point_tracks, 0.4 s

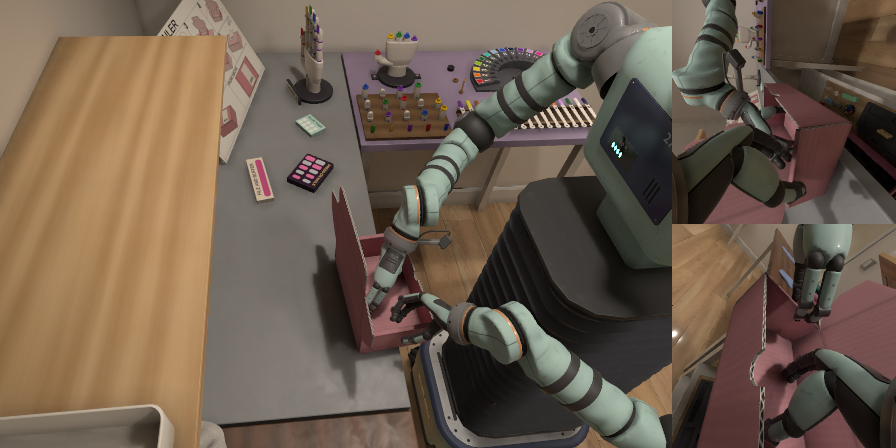R 82 137 956, -21 56 80, -46 67 -59, 63, tips 12 2 105, 16 78 105, 4 78 105. L 117 184 846, -69 55 47, 23 78 -58, 28, tips 13 -19 105, 18 -59 106, 3 -60 105. Base. Camera 837, 5 -63 -77
0: (394.8, 261.8, 0.859)
1: (384.3, 276.3, 0.980)
2: (367.4, 307.6, 0.931)
3: (0.012, 0.002, 0.105)
4: (0.016, 0.078, 0.105)
5: (0.004, 0.078, 0.105)
10: (456.3, 294.0, 0.790)
11: (405.9, 339.5, 0.832)
12: (397.3, 314.8, 0.860)
13: (0.013, -0.019, 0.105)
14: (0.018, -0.059, 0.106)
15: (0.003, -0.060, 0.105)
base: (0.000, 0.000, 0.000)

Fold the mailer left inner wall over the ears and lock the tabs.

0: (393.4, 264.0, 0.867)
1: (383.5, 277.7, 0.988)
2: (366.6, 309.1, 0.939)
3: (0.013, 0.002, 0.105)
4: (0.018, 0.077, 0.105)
5: (0.004, 0.077, 0.105)
10: (449.6, 283.7, 0.766)
11: (407.9, 336.7, 0.814)
12: (398.4, 312.2, 0.846)
13: (0.013, -0.019, 0.104)
14: (0.018, -0.060, 0.106)
15: (0.003, -0.061, 0.105)
